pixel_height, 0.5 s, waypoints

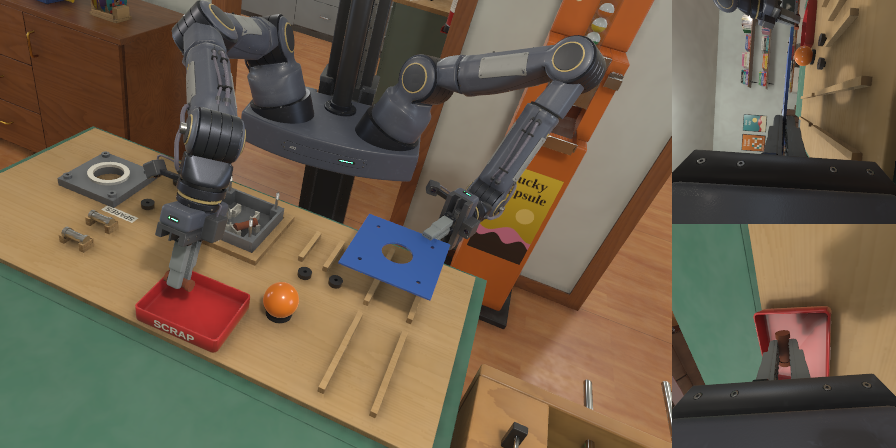R -138 560 567, -14 93 -34, 35 36 86, 12. L 275 538 733, -66 0 -75, 0 100 0, 3. Base. Camera 634, 11 59 80, 98 -18 0

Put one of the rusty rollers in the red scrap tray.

R177283064499500500488 L428236097500500500497 B500501500
